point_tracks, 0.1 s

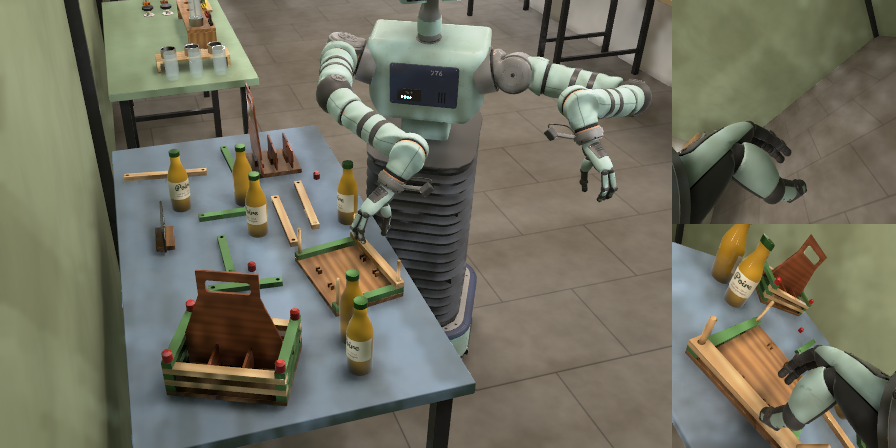R 84 25 1671, 2 84 55, -88 27 -39, 43, tips 13 12 104, 18 67 105, 4 67 105. L 588 -73 1686, 0 84 54, -53 -46 71, 34, tips 13 -16 104, 18 -63 106, 3 -63 105. Base. Camera 1019, -1 -84 -54
0: (372.8, 188.3, 1.605)
1: (383.9, 230.3, 1.683)
2: (360.1, 237.8, 1.659)
3: (0.013, 0.012, 0.104)
4: (0.018, 0.067, 0.105)
5: (0.004, 0.067, 0.105)
10: (602.4, 144.0, 1.621)
11: (583.1, 186.0, 1.705)
12: (601.7, 196.2, 1.667)
13: (0.013, -0.016, 0.104)
14: (0.018, -0.063, 0.106)
15: (0.003, -0.063, 0.105)
base: (0.000, 0.000, 0.000)

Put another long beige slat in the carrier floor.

0: (363.7, 167.1, 1.606)
1: (375.5, 209.8, 1.684)
2: (351.2, 217.3, 1.660)
3: (0.013, 0.011, 0.104)
4: (0.018, 0.068, 0.105)
5: (0.004, 0.068, 0.105)
10: (602.2, 143.9, 1.621)
11: (582.9, 185.9, 1.706)
12: (601.5, 196.1, 1.667)
13: (0.013, -0.015, 0.104)
